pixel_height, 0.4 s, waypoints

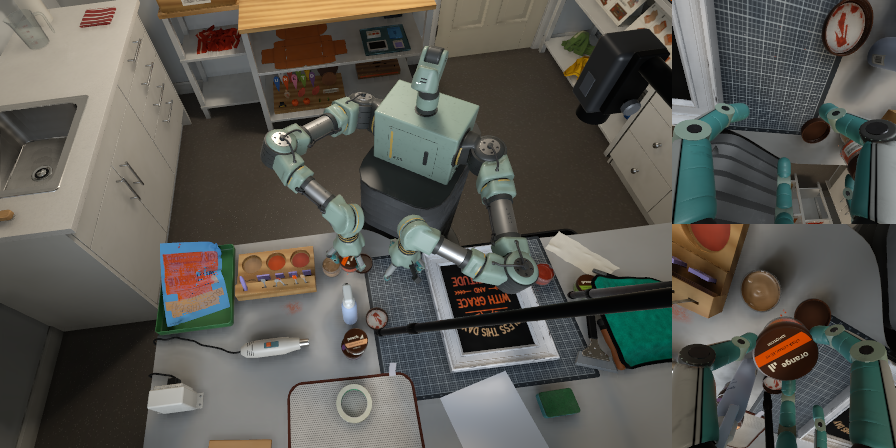R -30 1148 592, 0 100 0, 100 0 8, 65, tips 0 -41 146, 41 16 145, -28 23 145. L 121 1158 566, -11 99 7, -69 -3 -72, 88, tips 0 52 147, 45 -26 146, -45 -26 146. Base. Camera 1280, -6 84 53, 100 7 0

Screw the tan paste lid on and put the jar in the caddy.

R318251129501470500485t500531489i459477480m535480480 L367257077490540492501t500500500i500500500m500500500 B500500500
